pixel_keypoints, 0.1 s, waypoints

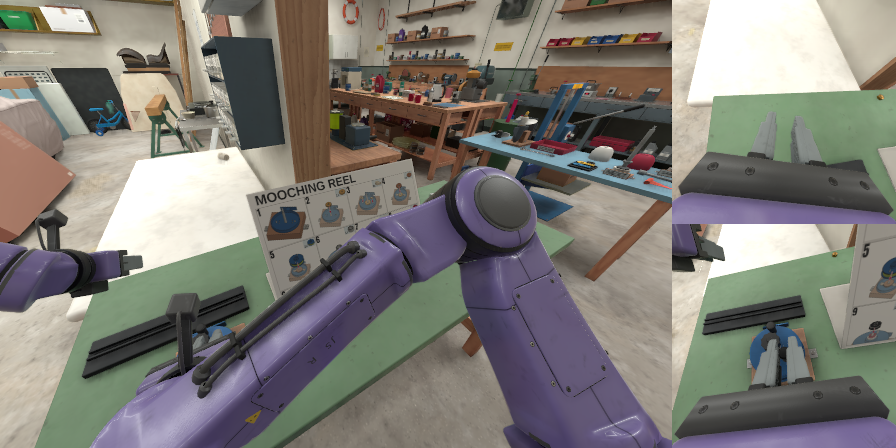R -198 189 352, -37 11 92, 88 -28 39, 14. L -455 87 489, -19 9 98, 97 -14 20, 24. Base. Camera 494, 0 -81 -58

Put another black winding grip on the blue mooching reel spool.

R340766462351700476366689463 L242566500304555500281560500 B500500500
